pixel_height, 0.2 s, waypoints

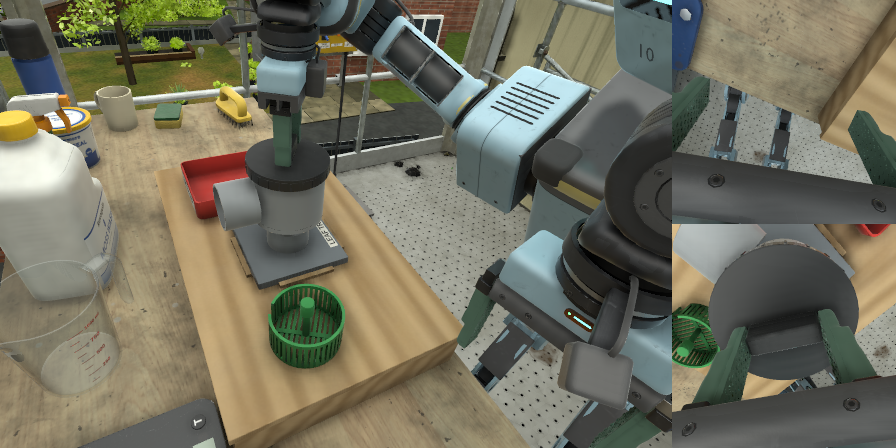R -43 267 476, 0 100 1, 12 -1 99, 53. L 187 296 162, 0 100 0, -64 0 77, 110. Base. Camera 530, 5 65 76, 100 -8 0

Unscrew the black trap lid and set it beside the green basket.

R287144263499447501486 L530382234 B500500500
